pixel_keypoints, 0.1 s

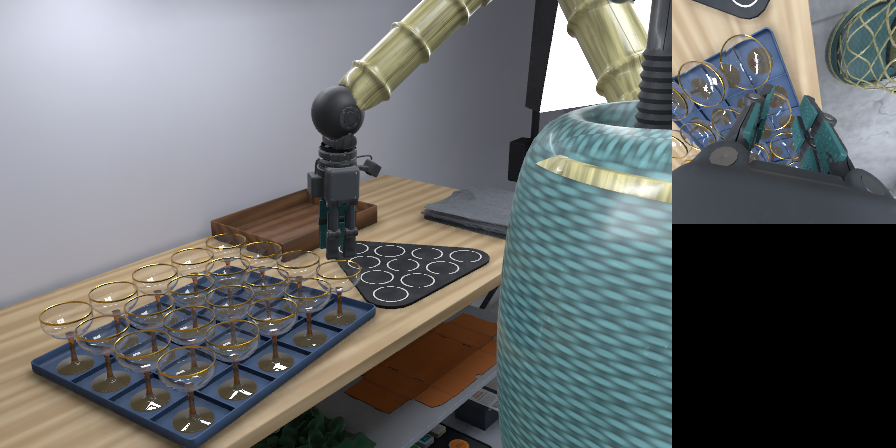R 2 33 1202, 0 92 39, 28 37 -89, 36. Camera 631, -3 -94 -34

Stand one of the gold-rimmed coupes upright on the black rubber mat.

R509431522500516520514534523
